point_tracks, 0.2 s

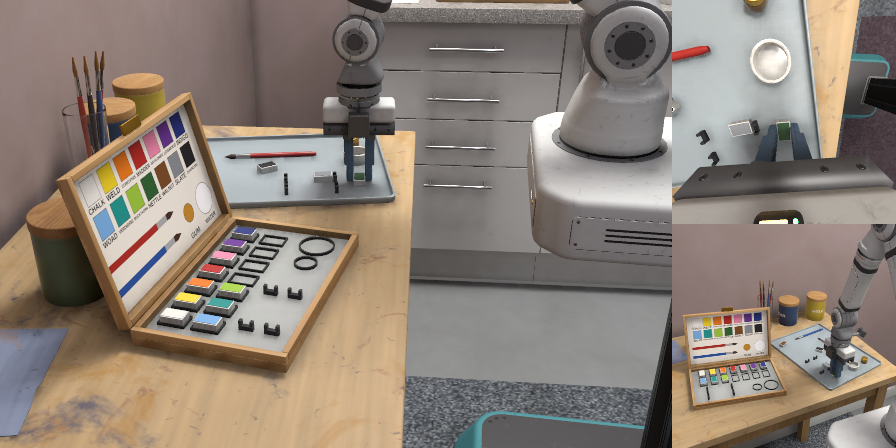R 38 -83 1332, 2 89 46, 100 0 -4, 19. Base. Camera 562, -1 -89 -46
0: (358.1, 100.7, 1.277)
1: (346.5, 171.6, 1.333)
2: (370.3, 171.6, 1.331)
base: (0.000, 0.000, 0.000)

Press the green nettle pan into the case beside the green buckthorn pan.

0: (358.1, 100.7, 1.277)
1: (352.2, 171.6, 1.332)
2: (364.5, 171.6, 1.331)
